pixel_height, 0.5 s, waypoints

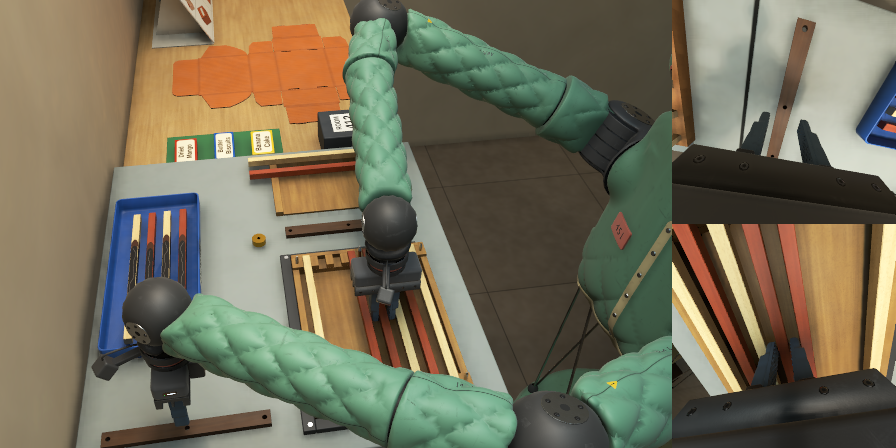R 86 929 810, 0 100 0, -99 0 -15, 19. L -226 889 594, 0 100 0, -16 0 99, 40. Camera 966, 0 67 75, 100 0 0

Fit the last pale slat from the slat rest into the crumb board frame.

R383300066500500500500 L180403076500500500500
